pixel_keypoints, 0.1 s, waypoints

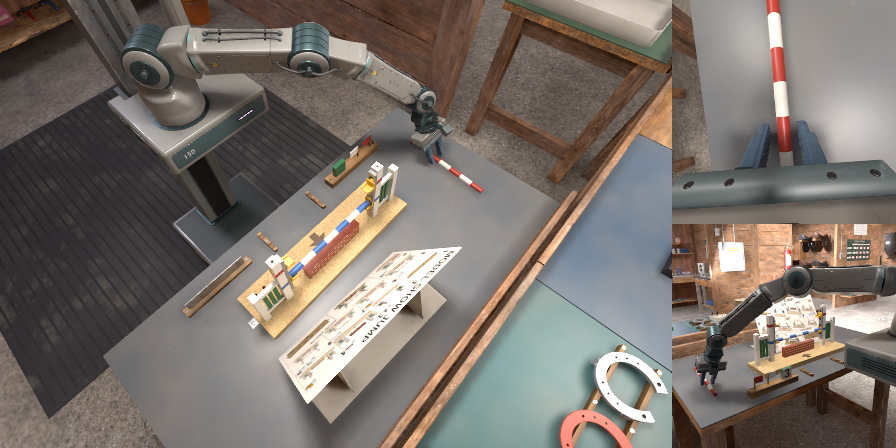R 328 -222 1157, 40 60 70, -72 67 -16, 32. Base. Camera 1686, -3 -49 -87

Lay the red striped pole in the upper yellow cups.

R590355499600395497596401502 B501500500
